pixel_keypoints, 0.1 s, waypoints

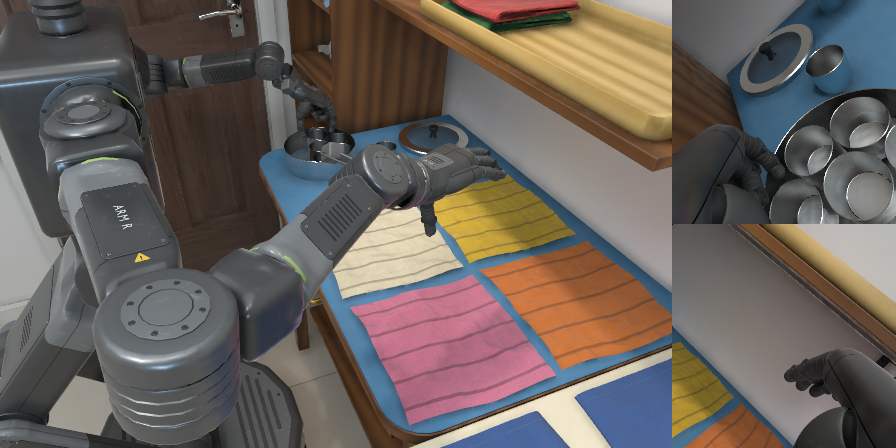R 175 -37 776, 41 48 77, 65 -75 12, 96, tips 15 -12 123, 21 106 124, 4 106 125, -13 107 122, -28 104 102. L -48 -244 1385, 3 79 61, -96 19 -21, 40, tips 15 -9 124, 15 -84 125, 6 -44 74, -10 -40 65, -21 -39 60. Base. Camera 1470, -3 -79 -61

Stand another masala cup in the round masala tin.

R595390500593506500641417500 L481283491473351492492347491t500500500i500501500m500500500r500500500l500500500 B501499500
